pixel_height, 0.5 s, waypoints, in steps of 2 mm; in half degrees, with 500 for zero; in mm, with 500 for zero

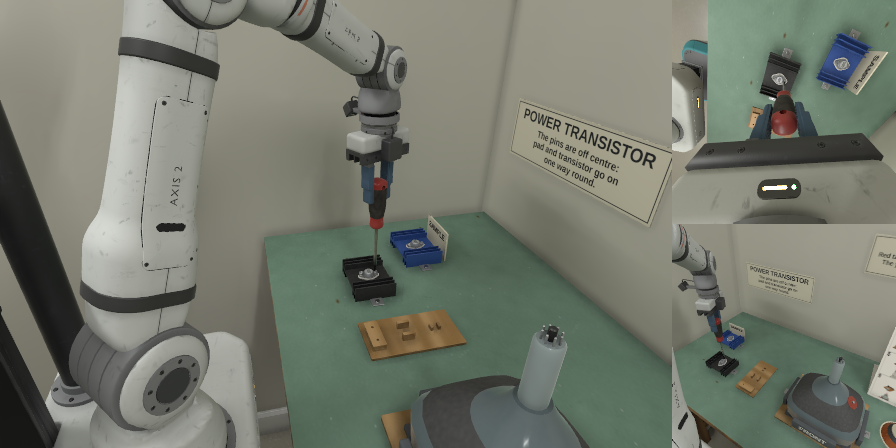R 73 324 726, 0 100 -1, 80 0 60, 31. Camera 1285, -1 47 88, 100 1 0

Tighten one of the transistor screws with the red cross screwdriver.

R375195479500442501491
